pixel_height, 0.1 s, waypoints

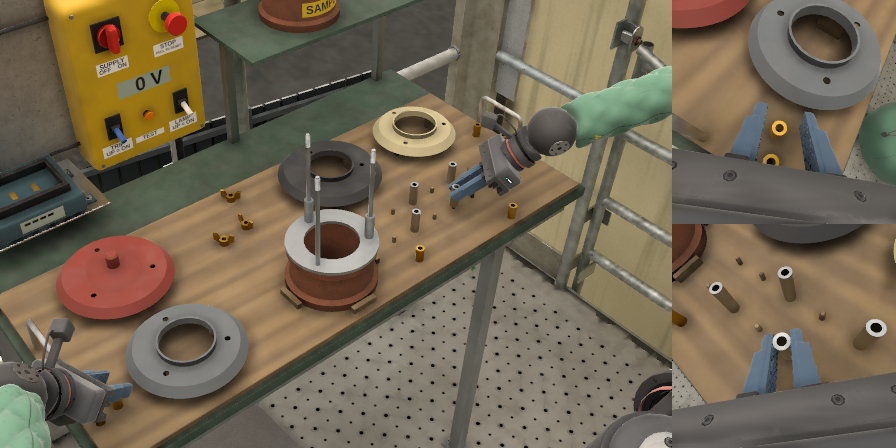R 243 988 1223, -75 67 0, 0 -1 100, 15. L -315 979 753, 36 68 63, 87 0 -50, 34. Base. Camera 1043, 1 66 75, 100 -1 0

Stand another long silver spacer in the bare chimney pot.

R451162131500518499485 L111383065 B500500500
